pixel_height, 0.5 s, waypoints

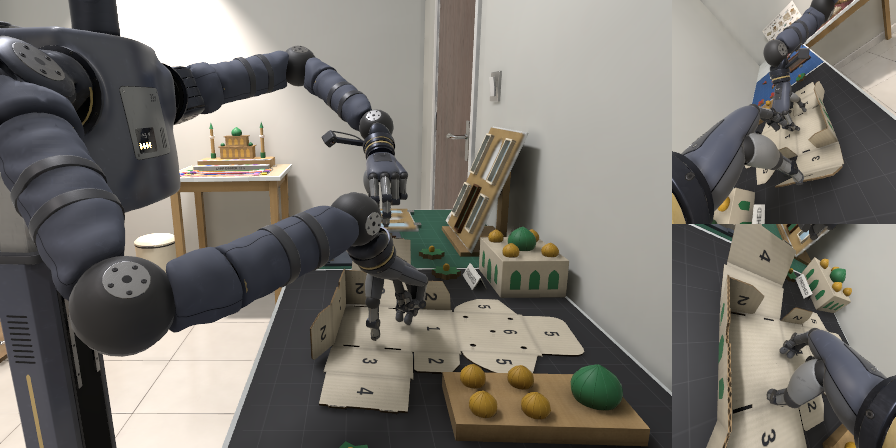R 81 350 732, 0 100 0, 68 0 74, 61, tips 15 9 125, 23 85 126, 6 85 125, -10 41 65, -22 40 59. L 76 219 913, 0 97 -23, -5 23 97, 79, tips 15 0 125, 24 -93 126, 6 -94 125, -10 -40 66, -22 -39 60. Base. Camera 378, 0 24 97, 100 2 0

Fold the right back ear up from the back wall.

R394303071506486496517t500491500i500508500m500508501r500500501l500499501 L373231151513471502496t500499500i500502500m500504500r500500500l500501500 B500500500
